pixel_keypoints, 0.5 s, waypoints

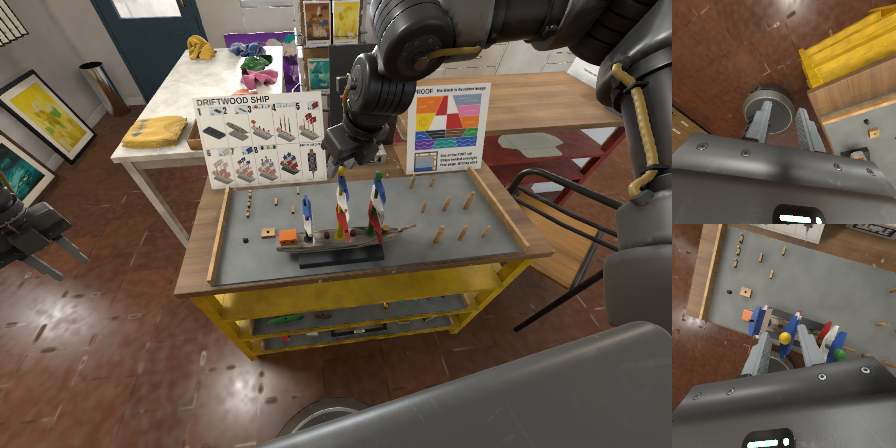R 11 -119 553, -25 34 91, 80 -46 39, 38. L -530 84 525, 11 70 70, 55 -64 54, 35. Base. Camera 1456, 0 -64 -76

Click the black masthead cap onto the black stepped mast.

R556322464519393472541379472 L250484598305529589274549606 B500500500
